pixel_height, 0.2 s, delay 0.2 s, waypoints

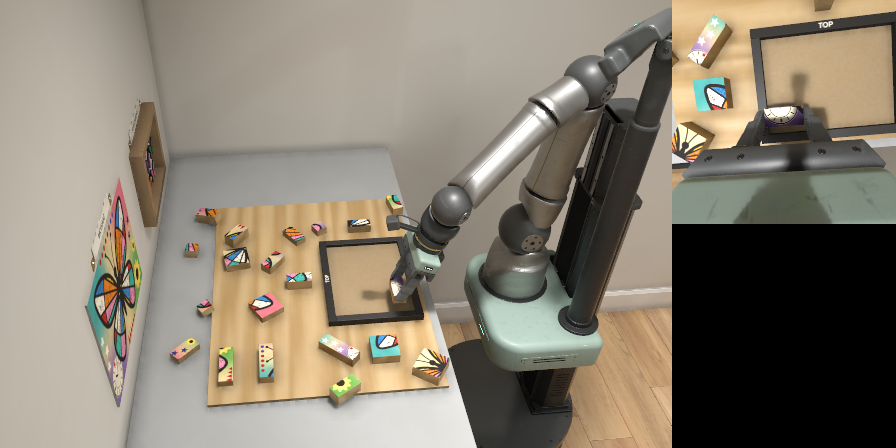R 141 997 1021, -39 92 -3, -9 0 100, 54. Base. Camera 1066, 0 63 78, 100 -1 0

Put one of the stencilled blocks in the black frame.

R406290055500500499494 B500500500
